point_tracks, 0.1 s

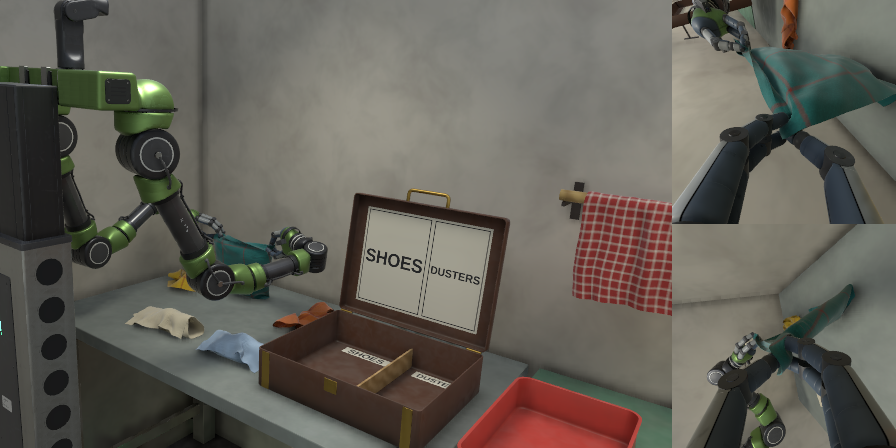R -214 77 1939, -61 21 77, 21 97 -9, 0, tips 0 -2 145, 12 6 148, -12 5 147. L -415 34 2077, 91 40 3, -36 77 52, 0, tips 0 5 145, 12 -4 148, -12 -3 147. Base. Camera 1532, 5 -97 -23
0: (290.3, 239.6, 1.847)
1: (270.0, 243.3, 1.940)
2: (271.2, 249.2, 1.939)
3: (0.000, -0.002, 0.145)
4: (0.012, 0.006, 0.148)
5: (-0.012, 0.005, 0.147)
10: (187.3, 218.9, 2.073)
11: (217.7, 234.7, 2.082)
12: (219.1, 230.4, 2.072)
13: (0.000, 0.005, 0.145)
14: (0.012, -0.004, 0.148)
15: (-0.012, -0.003, 0.147)
base: (0.000, 0.000, 0.000)

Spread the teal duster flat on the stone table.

0: (286.1, 245.1, 1.836)
1: (265.2, 249.9, 1.927)
2: (266.6, 255.8, 1.925)
3: (0.000, 0.012, 0.138)
4: (0.012, -0.006, 0.142)
5: (-0.012, -0.005, 0.142)
10: (183.0, 223.9, 2.061)
11: (212.9, 240.9, 2.069)
12: (214.4, 236.7, 2.058)
13: (0.000, -0.008, 0.139)
14: (0.012, 0.010, 0.141)
15: (-0.012, 0.008, 0.141)
